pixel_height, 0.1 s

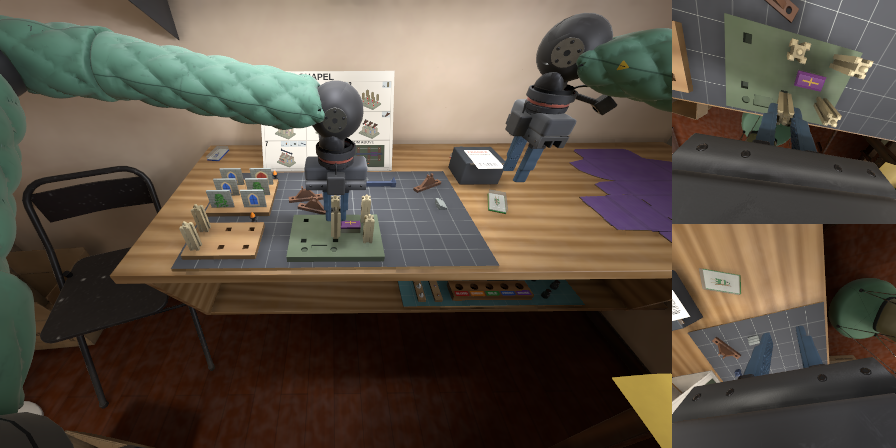R 359 281 493, 0 100 0, 1 0 -100, 34. L -1 359 453, 0 100 -1, 100 0 1, 19. Camera 462, 0 65 76, 100 0 0

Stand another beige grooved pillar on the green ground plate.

R514169182 L335214101500500500481
